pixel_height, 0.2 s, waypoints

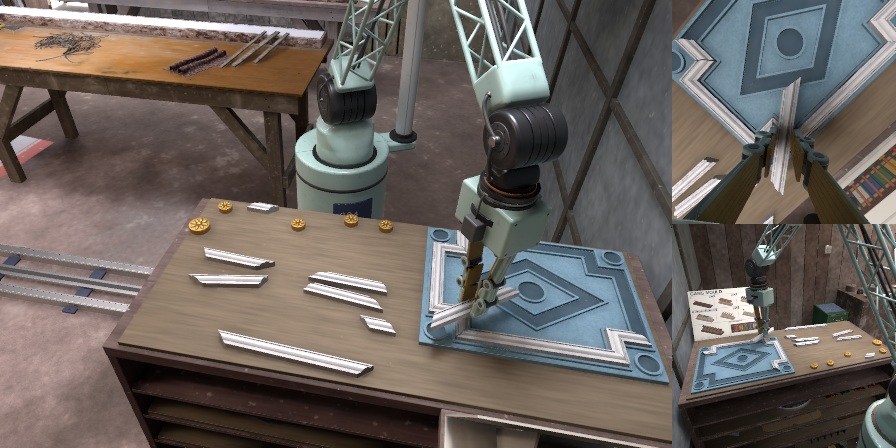R 263 685 616, -2 100 0, 44 1 -90, 24. Base. Camera 786, 1 64 77, 100 -1 0

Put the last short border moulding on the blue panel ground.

R503294101500483498491 B500500500
